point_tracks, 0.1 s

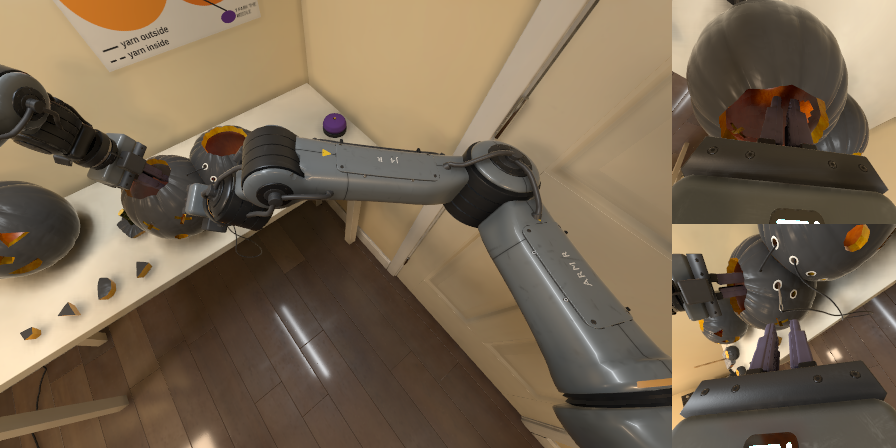R -264 -34 516, -66 -2 75, 74 17 65, 18. L -398 -95 593, 23 26 94, 20 -95 22, 10. Base. Camera 630, 0 -46 -89
0: (222.1, 203.3, 0.426)
1: (191.7, 203.7, 0.504)
2: (212.2, 207.7, 0.529)
10: (104.4, 154.4, 0.480)
11: (162.7, 175.1, 0.596)
12: (158.1, 187.3, 0.590)
base: (0.000, 0.000, 0.000)

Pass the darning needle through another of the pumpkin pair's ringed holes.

0: (221.8, 202.1, 0.429)
1: (191.4, 202.8, 0.507)
2: (211.9, 206.8, 0.531)
10: (104.5, 154.4, 0.480)
11: (162.7, 175.1, 0.596)
12: (158.2, 187.2, 0.590)
